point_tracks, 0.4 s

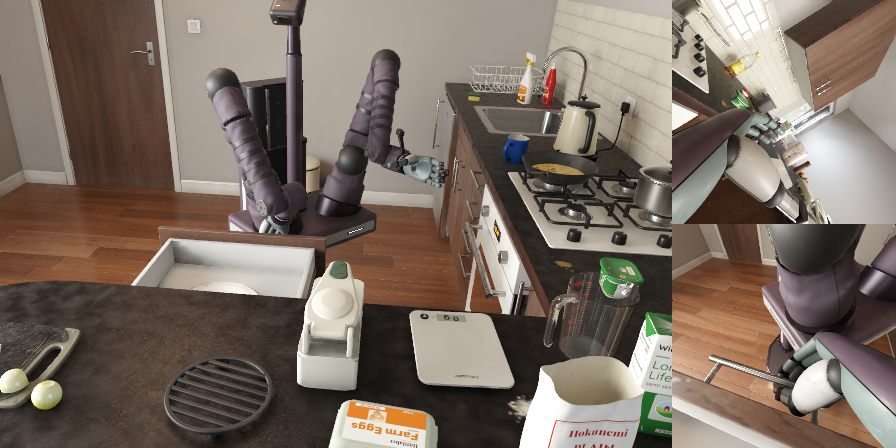R -248 80 1629, -54 82 19, 8 -18 98, 0, tips 16 44 137, 20 52 141, 5 40 139, -13 43 136, -27 45 121. L 212 -151 1443, -36 23 -90, -93 -14 33, 114, tips 15 24 137, 21 -109 141, 4 -109 141, -13 -110 136, -28 -111 118. Camera 816, 3 -90 -43
0: (274.0, 217.0, 1.606)
1: (252.7, 250.0, 1.619)
2: (254.2, 248.6, 1.639)
3: (0.016, 0.044, 0.137)
4: (0.020, 0.052, 0.141)
5: (0.005, 0.040, 0.139)
6: (-0.013, 0.043, 0.136)
7: (-0.027, 0.045, 0.121)
10: (422.9, 161.3, 1.551)
11: (389.4, 164.3, 1.465)
12: (438.2, 169.7, 1.420)
13: (0.015, 0.024, 0.137)
14: (0.021, -0.109, 0.141)
15: (0.004, -0.109, 0.141)
16: (-0.013, -0.110, 0.136)
17: (-0.028, -0.111, 0.118)

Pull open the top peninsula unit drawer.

0: (275.6, 212.5, 1.628)
1: (254.9, 245.0, 1.645)
2: (256.5, 243.3, 1.665)
3: (0.016, 0.039, 0.137)
4: (0.019, 0.056, 0.141)
5: (0.005, 0.045, 0.139)
6: (-0.013, 0.048, 0.136)
7: (-0.027, 0.049, 0.121)
10: (423.0, 161.4, 1.551)
11: (389.5, 164.4, 1.465)
12: (438.3, 169.8, 1.420)
